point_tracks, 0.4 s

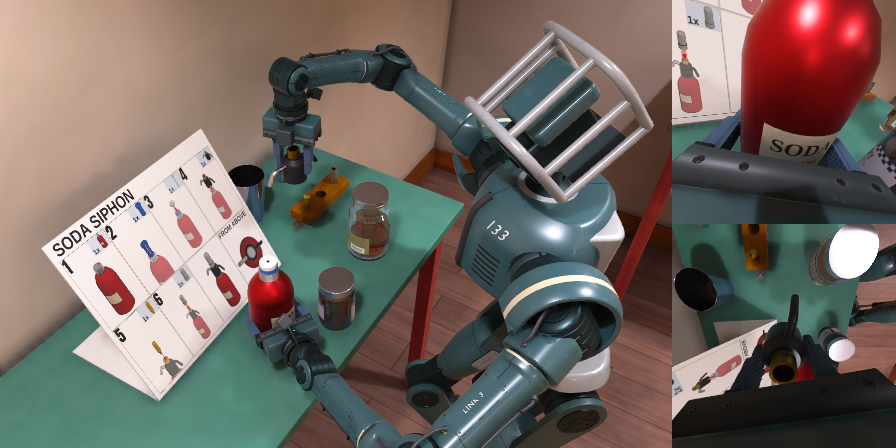R -89 -126 1342, 0 74 67, 94 22 -25, 52. L -138 187 1347, -48 -45 75, 87 -32 37, 93. Base. Camera 1914, 0 -75 -66
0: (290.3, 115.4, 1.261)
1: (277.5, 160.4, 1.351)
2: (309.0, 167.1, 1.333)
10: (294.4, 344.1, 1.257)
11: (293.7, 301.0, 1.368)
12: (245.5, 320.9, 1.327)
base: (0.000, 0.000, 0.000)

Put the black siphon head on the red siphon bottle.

0: (275.4, 143.6, 1.188)
1: (263.6, 193.0, 1.268)
2: (294.0, 193.2, 1.268)
10: (294.5, 344.1, 1.257)
11: (290.3, 302.6, 1.365)
12: (249.2, 319.6, 1.330)
